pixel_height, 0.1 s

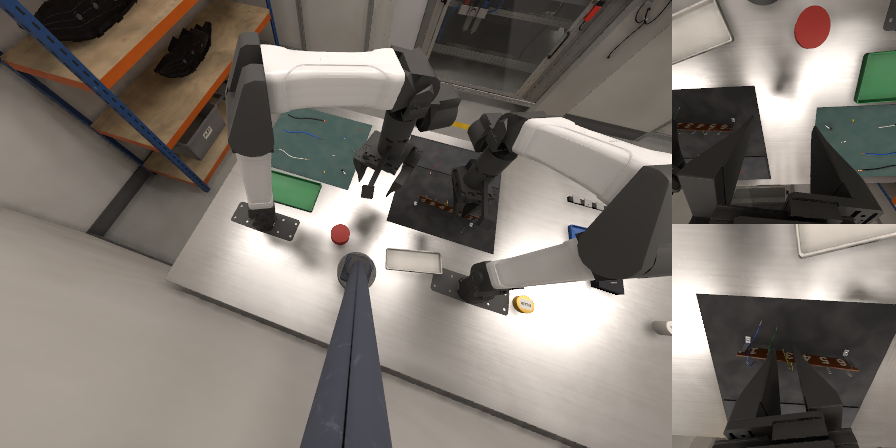R 336 558 245, 0 100 -8, -100 1 8, 23. L 94 481 289, 2 100 1, -83 1 56, 75. Camera 617, 0 93 36, 100 0 0

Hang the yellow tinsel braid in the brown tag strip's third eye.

R458213059500500500487 L373184136500500500500
